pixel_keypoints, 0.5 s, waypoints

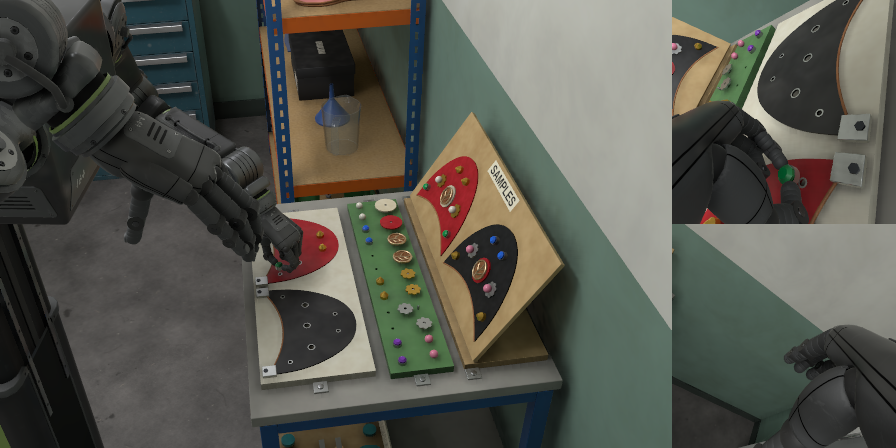R -119 8 620, 2 80 60, 100 1 -5, 81, tips 13 -10 103, 18 89 104, 3 90 105, -11 90 102, -24 88 86. L -102 83 1402, 2 80 60, -80 -35 49, 5, tips 14 -25 91, 15 -50 91, 6 -36 60, -8 -34 53, -18 -33 48. Base. Camera 923, -2 -80 -60

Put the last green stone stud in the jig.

R335322500 L440490502441564501449570503t500499499i500501499m500500500r500500500l500500500 B500500500
